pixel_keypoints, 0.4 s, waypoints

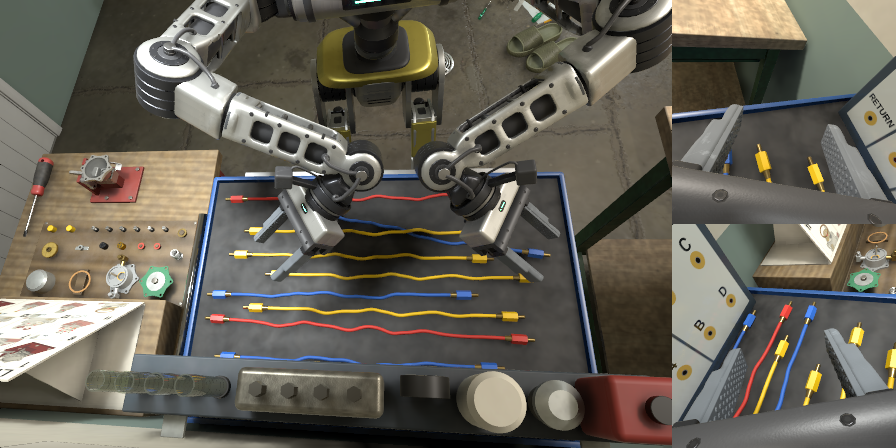R -104 49 681, -67 64 37, -43 -75 50, 68. L 305 43 630, 78 59 20, -50 78 -37, 69. Base. Camera 748, -12 -37 -92

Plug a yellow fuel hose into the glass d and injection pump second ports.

R484531510438593573439527551 L649534509700600565696529557
